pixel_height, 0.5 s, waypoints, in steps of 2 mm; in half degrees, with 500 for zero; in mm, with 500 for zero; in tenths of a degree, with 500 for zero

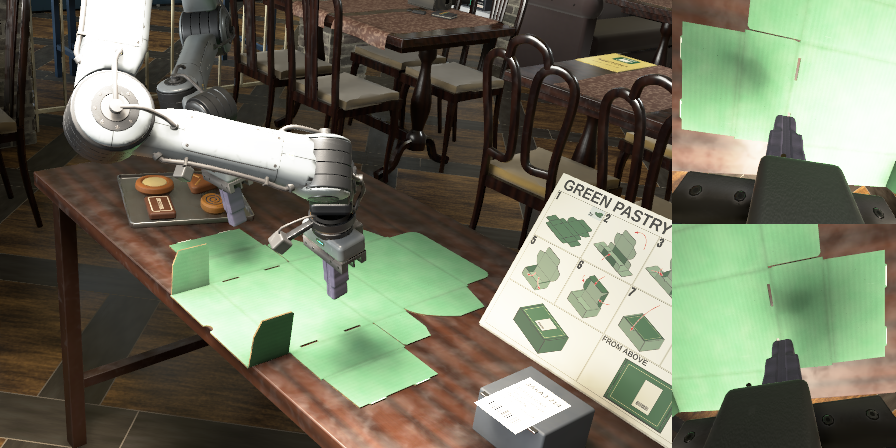R 60 651 1144, 14 97 22, 63 8 -77, 0. L -124 650 1375, 24 97 7, 61 -9 -79, 0. Base. Camera 1545, 4 43 90, 100 -9 0

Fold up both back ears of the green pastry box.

R414293440490501499500 L269199441504498509501 B500500500
